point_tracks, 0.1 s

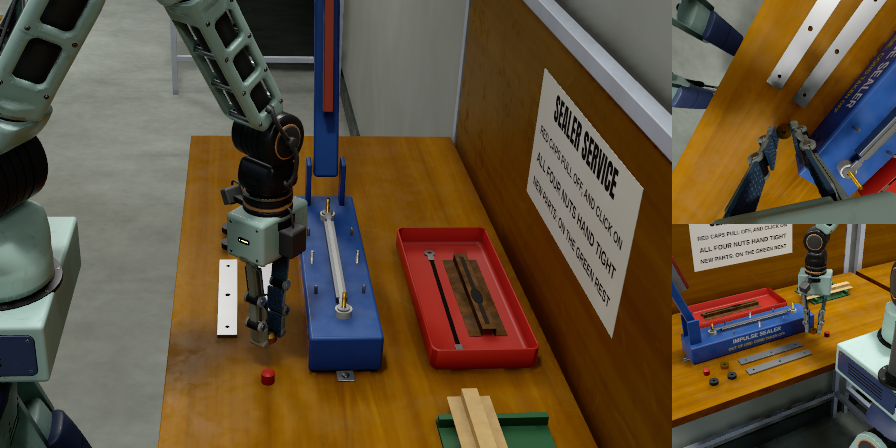R -92 138 1333, -3 88 47, 58 -37 73, 23. Base. Camera 806, 4 -88 -47
0: (266.8, 247.8, 1.277)
1: (256.7, 332.4, 1.317)
2: (276.6, 318.3, 1.349)
base: (0.000, 0.000, 0.000)

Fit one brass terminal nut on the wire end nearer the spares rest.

0: (278.2, 227.7, 1.267)
1: (273.2, 310.0, 1.315)
2: (280.7, 303.0, 1.331)
